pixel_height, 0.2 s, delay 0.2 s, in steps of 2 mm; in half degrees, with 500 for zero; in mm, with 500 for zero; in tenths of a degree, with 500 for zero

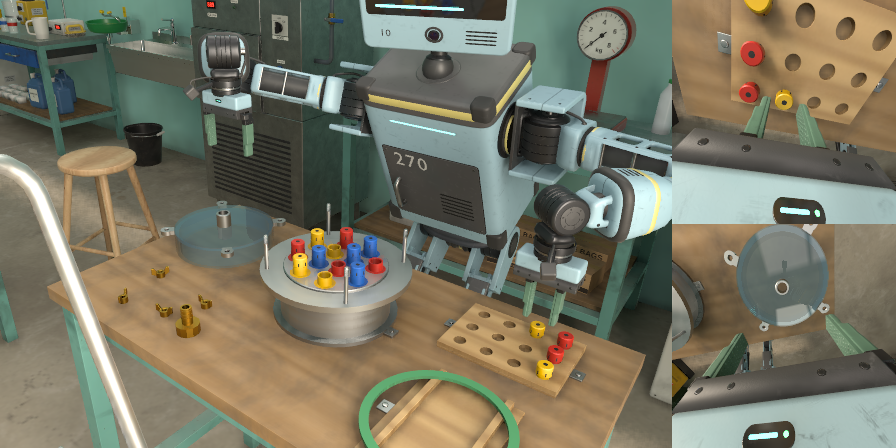R -238 426 1294, 0 100 0, -79 0 62, 110. L 383 610 899, -1 100 0, -80 0 61, 37. Base. Camera 1522, 1 43 90, 100 -1 0

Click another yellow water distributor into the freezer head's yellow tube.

R229144548 L537324444500500500500 B500500500
